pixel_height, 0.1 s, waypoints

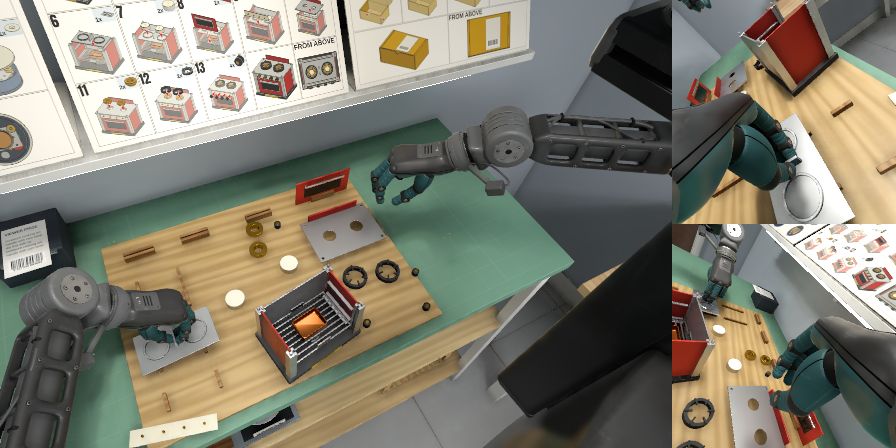R 149 586 526, -26 96 4, -96 -27 11, 15, tips 15 32 125, 24 62 125, 7 62 125, -10 40 66. L -221 752 316, 3 100 1, -89 3 -45, 0, tips 15 -38 123, 23 -52 124, 7 -52 124, -10 -41 58. Base. Camera 798, 7 79 61, 100 -9 0

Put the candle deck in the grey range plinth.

R388195212500500500501t500500500i500500500m500500500r500500500 L173331059500500500500t501486495i499506498m499504498r500500500 B500500500
